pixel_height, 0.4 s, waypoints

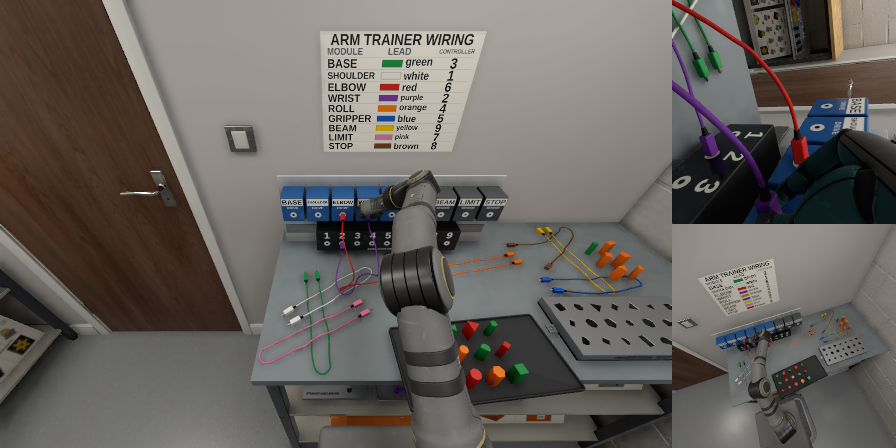R 96 486 628, 0 82 57, -100 0 0, 1, tips 14 30 104, 13 49 105, 5 37 53. Base. Camera 667, 0 63 77, 100 0 0

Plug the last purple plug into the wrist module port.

R367216182500500500499t499519492i504479491m500500500 B500500500
